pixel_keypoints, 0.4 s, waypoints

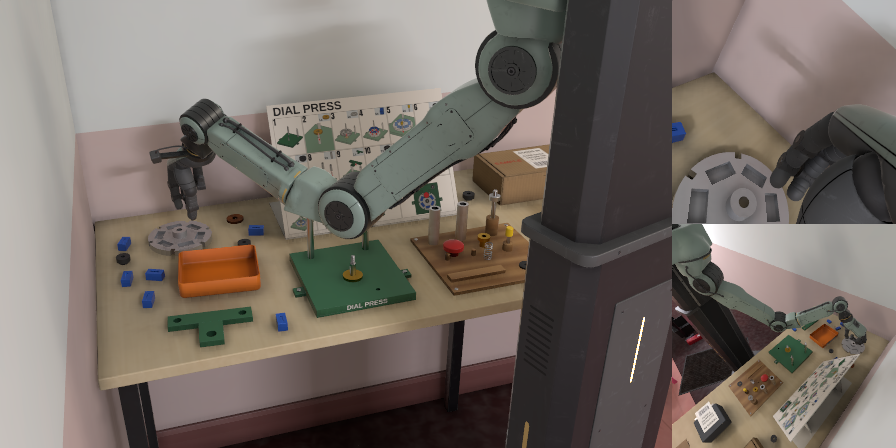R -324 -39 1611, 2 89 46, -45 -41 80, 42, tips 20 26 149, 31 87 150, 8 87 150, -13 48 80. Base. Camera 1588, -1 -88 -47

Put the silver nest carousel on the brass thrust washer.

R337396501347482500338463503t500500500m500500500r499500500
